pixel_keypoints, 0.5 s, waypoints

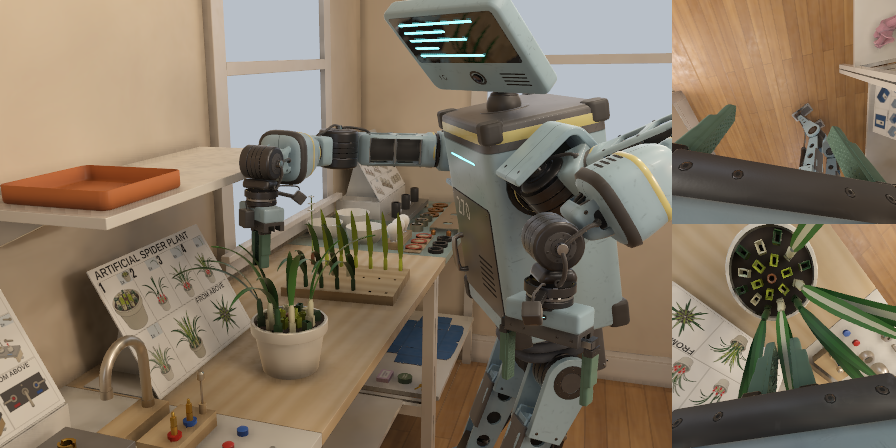R -158 77 1428, -3 98 21, 58 19 -79, 16. L 299 226 969, 3 97 22, -70 -14 70, 110. Base. Camera 686, -2 -97 -24

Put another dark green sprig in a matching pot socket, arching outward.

R425464499419543502430551496 L711615500 B500500500
